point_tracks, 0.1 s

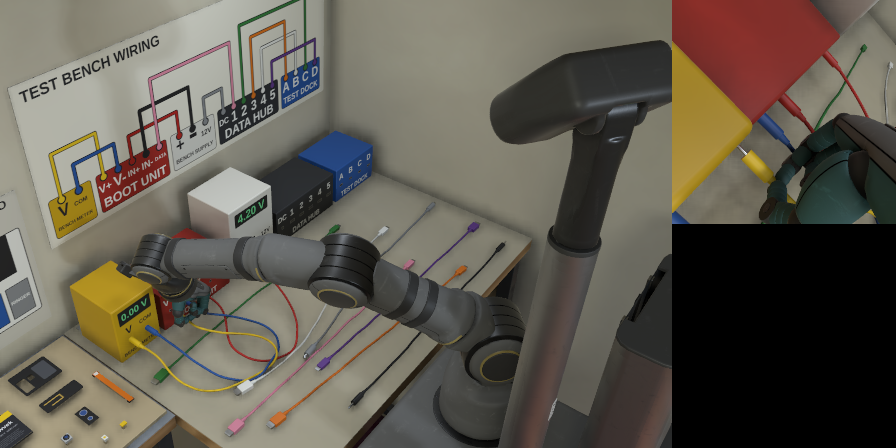R -260 176 1344, -18 86 48, 57 -31 76, 0, tips 16 33 91, 16 44 92, 6 38 55. Base. Camera 995, 2 -80 -61
0: (194.1, 266.0, 1.286)
1: (184.1, 324.5, 1.337)
2: (192.2, 319.8, 1.352)
3: (0.016, 0.033, 0.091)
4: (0.016, 0.044, 0.092)
5: (0.006, 0.038, 0.055)
base: (0.000, 0.000, 0.000)

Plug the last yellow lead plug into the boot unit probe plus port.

0: (191.9, 264.2, 1.289)
1: (181.9, 322.5, 1.340)
2: (190.0, 317.9, 1.355)
3: (0.018, 0.053, 0.076)
4: (0.020, 0.025, 0.077)
